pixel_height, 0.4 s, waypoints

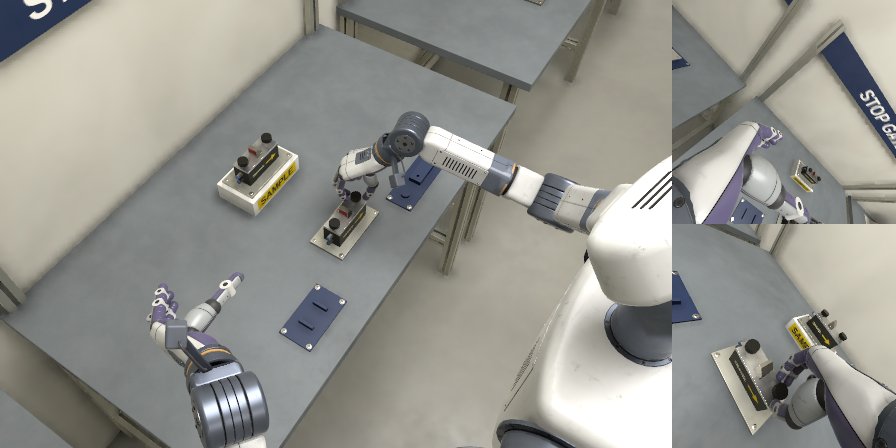R 42 1093 855, 1 100 1, -99 1 11, 27, tips 15 26 124, 24 68 125, 6 68 125, -10 40 65, -22 39 59. L -190 732 413, 15 25 96, 92 -39 -4, 96, tips 15 12 123, 21 -106 124, 4 -106 125, -13 -107 122, -28 -104 102. Camera 1175, 0 82 58, 100 0 0

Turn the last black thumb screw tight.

R355193082497402500501t500499500i500500500m500500500r500501501l501500500 L197286443
